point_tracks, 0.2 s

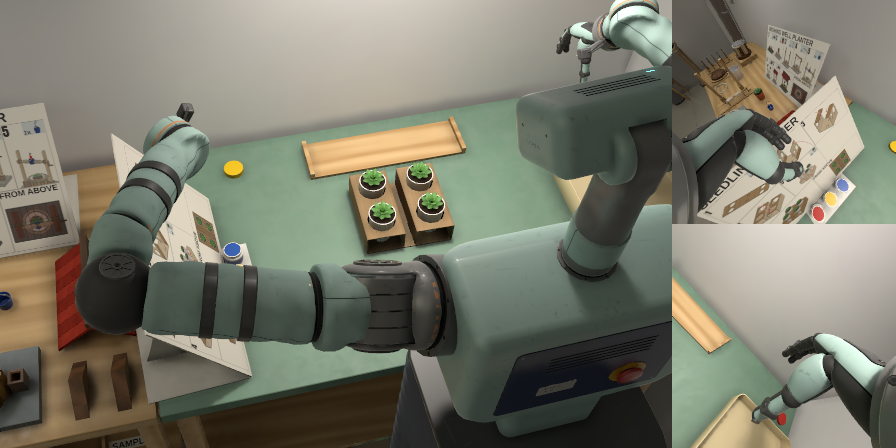R 447 -303 1498, -1 58 81, -29 -78 56, 77, tips 13 -6 105, 18 84 106, 3 84 105. L -278 -60 1301, 23 21 95, 96 -21 -18, 29, tips 13 -19 104, 18 -60 105, 3 -61 105. Base. Camera 1363, 1 -59 -81
0: (589.2, 11.8, 1.401)
1: (583.9, 80.1, 1.471)
2: (560.4, 45.9, 1.525)
3: (0.013, -0.006, 0.105)
4: (0.018, 0.084, 0.106)
5: (0.003, 0.084, 0.105)
10: (130.8, 166.0, 1.187)
11: (179.2, 183.3, 1.296)
12: (151.8, 189.8, 1.305)
13: (0.013, -0.019, 0.104)
14: (0.018, -0.060, 0.105)
15: (0.003, -0.061, 0.105)
base: (0.000, 0.000, 0.000)

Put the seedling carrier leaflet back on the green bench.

0: (589.3, 11.7, 1.401)
1: (583.9, 80.0, 1.471)
2: (560.4, 45.8, 1.525)
4: (0.018, 0.083, 0.106)
5: (0.003, 0.085, 0.105)
10: (101.8, 184.2, 1.182)
11: (152.2, 193.8, 1.294)
12: (123.7, 205.6, 1.302)
13: (0.012, -0.016, 0.104)
14: (0.018, -0.062, 0.105)
15: (0.003, -0.062, 0.105)
